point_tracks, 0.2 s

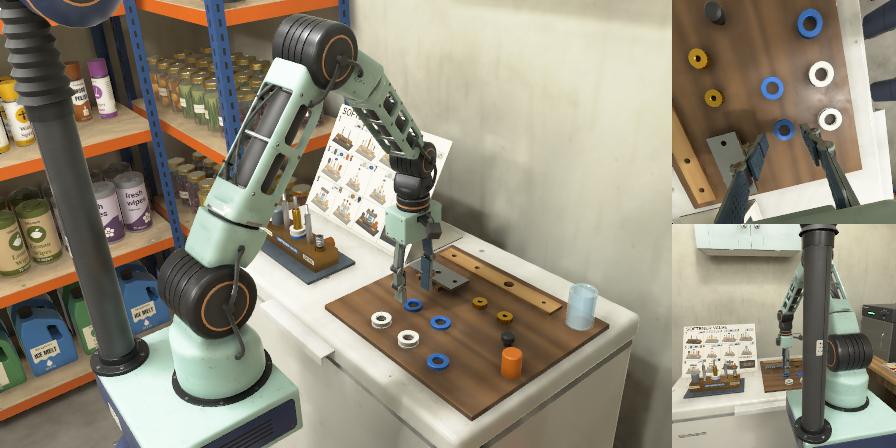R 158 126 1289, 6 88 46, -81 32 -50, 57. Base. Camera 784, -7 -88 -46
0: (412.4, 233.0, 1.233)
1: (426.6, 278.0, 1.308)
2: (398.2, 291.9, 1.270)
base: (0.000, 0.000, 0.000)

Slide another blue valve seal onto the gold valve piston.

0: (412.4, 239.7, 1.240)
1: (426.6, 284.1, 1.315)
2: (398.4, 298.1, 1.277)
